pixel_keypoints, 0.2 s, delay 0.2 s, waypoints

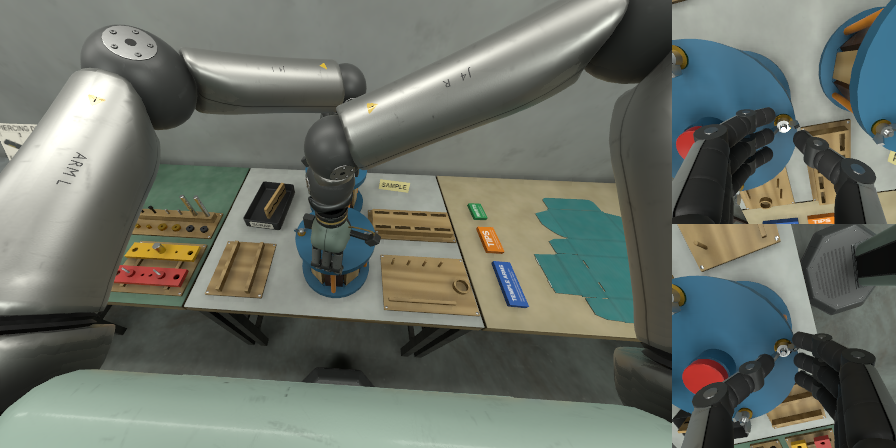R -7 78 530, 1 63 78, -29 75 -60, 19, tips 0 -19 145, 23 17 146, 0 18 146, -23 17 146. L 6 -72 652, 0 63 78, 34 -73 59, 19, tips 0 19 145, 23 -18 147, 0 -18 147, -23 -18 146. Base. Camera 680, 0 -63 -78

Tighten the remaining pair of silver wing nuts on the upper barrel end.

R496504511494543502501557515t500500500i500500500m500500501r500500500 L502414508497457509506472506t500500500i500501499m500501500r500500500 B500500500
